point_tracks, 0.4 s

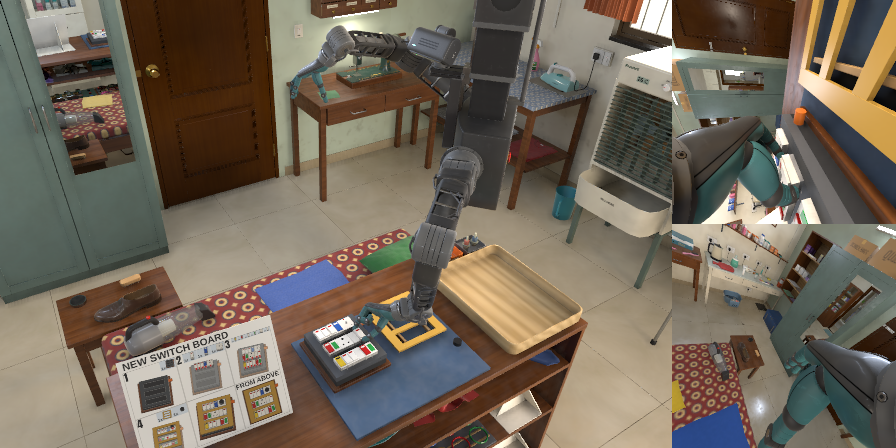R -90 -431 1863, 0 82 58, -94 -19 27, 96, tips 15 -12 123, 21 106 124, 4 106 125, -13 107 122. L 78 347 1752, -67 75 3, 53 50 -69, 25, tips 15 -18 124, 14 -72 125, 6 -45 63, -11 -43 56. Base. Camera 1380, 0 -82 -58
0: (307.6, 61.3, 1.793)
1: (324.5, 98.4, 1.847)
2: (292.7, 93.9, 1.878)
3: (0.015, -0.012, 0.123)
4: (0.021, 0.106, 0.124)
5: (0.004, 0.106, 0.125)
6: (-0.013, 0.107, 0.122)
10: (384.5, 303.6, 1.748)
11: (363.4, 335.9, 1.736)
12: (355.5, 326.9, 1.767)
13: (0.015, -0.018, 0.124)
14: (0.014, -0.072, 0.125)
15: (0.006, -0.045, 0.063)
16: (-0.011, -0.043, 0.056)
base: (0.000, 0.000, 0.000)

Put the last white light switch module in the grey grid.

0: (307.6, 61.3, 1.794)
1: (324.5, 98.3, 1.848)
2: (292.7, 93.8, 1.879)
10: (385.1, 306.9, 1.758)
11: (362.8, 337.6, 1.752)
12: (357.6, 331.6, 1.772)
13: (0.020, -0.058, 0.111)
14: (0.021, -0.035, 0.110)
